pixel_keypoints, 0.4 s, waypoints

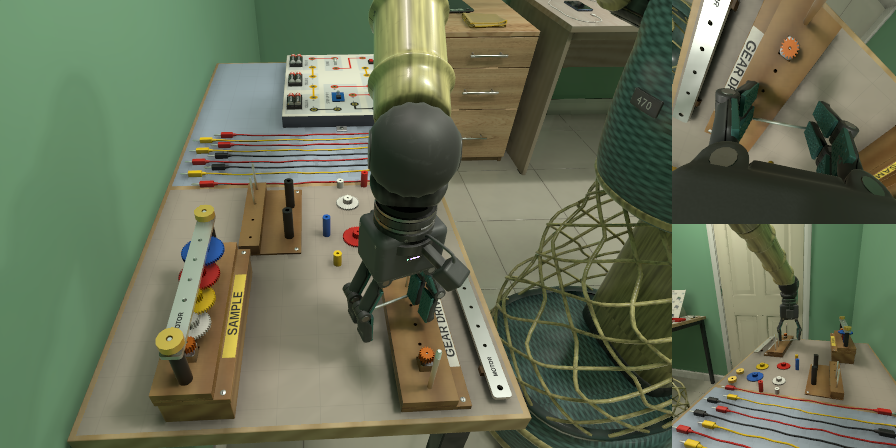R 70 108 562, -1 76 65, -93 23 -28, 72. Camera 499, 1 -76 -65

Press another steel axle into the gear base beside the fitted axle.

R548513508556588530526652483
